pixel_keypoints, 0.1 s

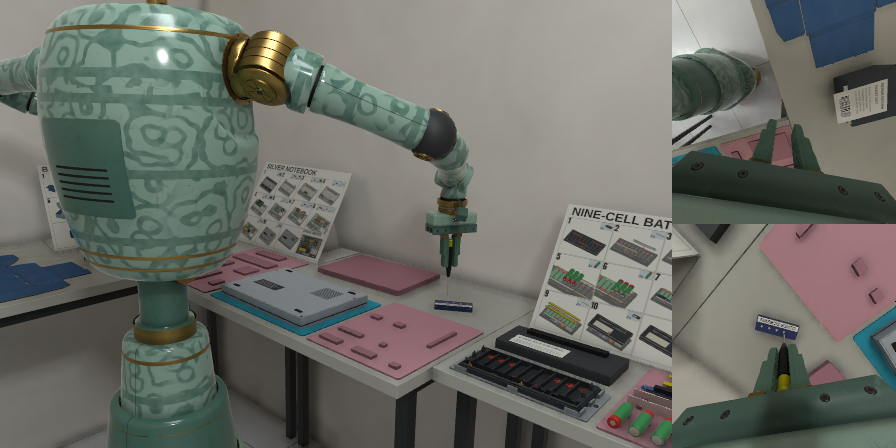R 271 89 1355, -1 98 22, -96 6 -27, 14. L -587 -43 1532, -1 97 23, -25 -23 94, 22. Base. Camera 506, 1 -97 -22

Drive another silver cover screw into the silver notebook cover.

R614486502615558500607560503 L280409500
